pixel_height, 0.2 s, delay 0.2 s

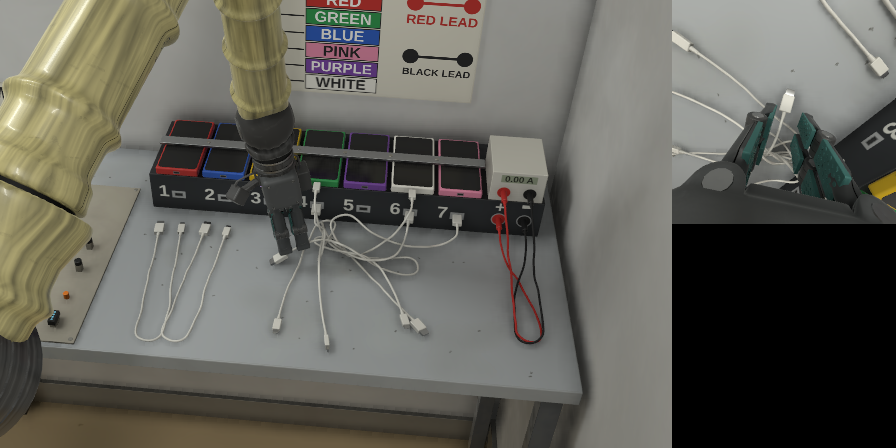R -48 919 1069, 16 99 4, -25 0 97, 31. Base. Camera 974, 2 64 77, 100 -3 0

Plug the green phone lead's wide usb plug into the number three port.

R289234054501500498500 B500500500
